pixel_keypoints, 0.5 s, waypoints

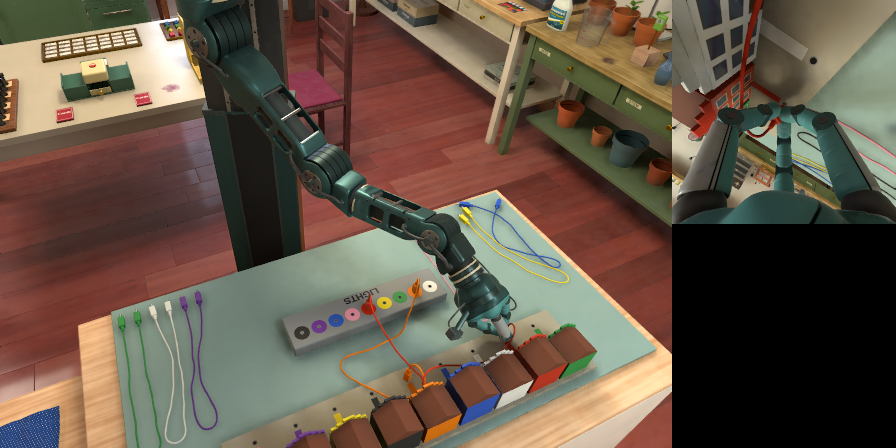R 321 208 946, 50 67 55, -26 -49 84, 3, tips 0 -13 151, 2 1 150, -12 7 152. Base. Camera 1708, 0 -72 -70

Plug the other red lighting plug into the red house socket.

R641605507663663509659654504t500514492i493495495m516487488 B500500500
